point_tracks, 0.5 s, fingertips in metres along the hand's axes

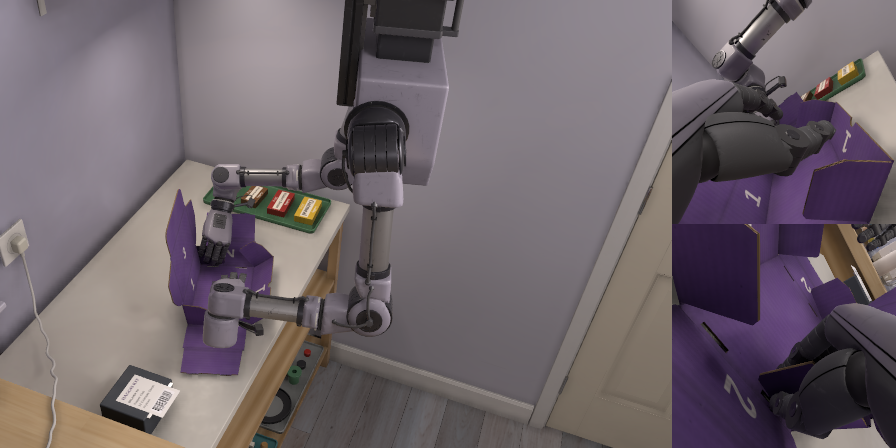R -335 99 1973, -33 81 49, 15 55 -82, 0, tips 14 44 122, 21 56 126, 5 55 125, -11 54 122, -29 53 110. L -243 193 1736, -8 34 94, -4 94 -35, 39, tips 62 -57 111, 27 -115 119, 5 -108 129, -15 -95 125, -34 -77 110. Base. Camera 1380, 7 -77 -64
0: (225.7, 223.7, 1.914)
1: (214.6, 256.4, 1.981)
2: (214.7, 260.7, 1.965)
3 thumb: (0.014, 0.044, 0.122)
4 index: (0.021, 0.056, 0.126)
5 middle: (0.005, 0.055, 0.125)
6 ring: (-0.011, 0.054, 0.122)
7 little: (-0.029, 0.053, 0.110)
10: (232.9, 289.3, 1.623)
11: (234.5, 313.7, 1.725)
12: (236.6, 290.1, 1.746)
13 thumb: (0.062, -0.057, 0.111)
14 index: (0.027, -0.115, 0.119)
15 middle: (0.005, -0.108, 0.129)
16 ring: (-0.015, -0.095, 0.125)
17 little: (-0.034, -0.077, 0.110)
base: (0.000, 0.000, 0.000)

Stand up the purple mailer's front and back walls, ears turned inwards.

0: (226.0, 224.8, 1.919)
1: (215.6, 257.4, 1.987)
2: (215.6, 261.7, 1.971)
3 thumb: (0.019, 0.073, 0.106)
4 index: (0.019, 0.034, 0.116)
5 middle: (0.005, 0.044, 0.121)
6 ring: (-0.011, 0.049, 0.120)
7 little: (-0.029, 0.048, 0.109)
10: (233.1, 289.3, 1.624)
11: (234.9, 311.9, 1.727)
12: (236.6, 291.8, 1.745)
13 thumb: (0.058, -0.103, 0.075)
14 index: (0.030, -0.143, 0.097)
15 middle: (0.005, -0.154, 0.102)
16 ring: (-0.021, -0.145, 0.097)
17 little: (-0.044, -0.121, 0.086)
